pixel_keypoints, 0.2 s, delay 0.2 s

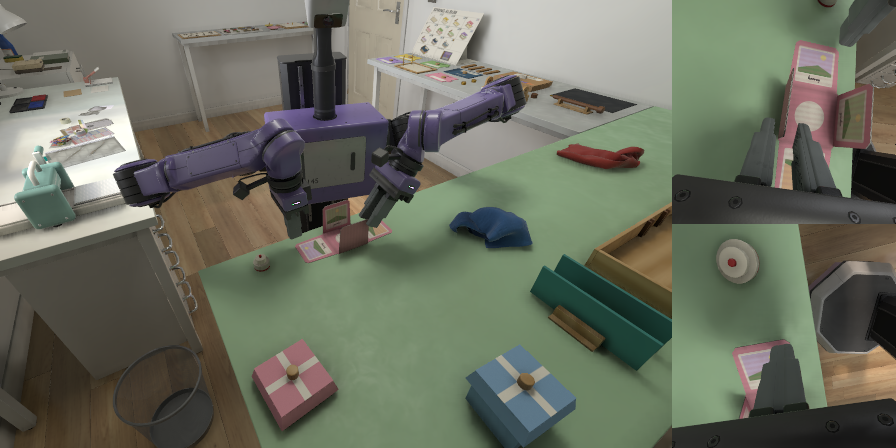R -92 17 751, 6 77 64, -46 -54 70, 0. L 74 -14 736, -48 80 36, -46 -58 67, 21. Base. Camera 519, -1 -79 -61

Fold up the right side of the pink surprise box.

R449475493455546490452538490 L553423488519488485527501491 B500500500
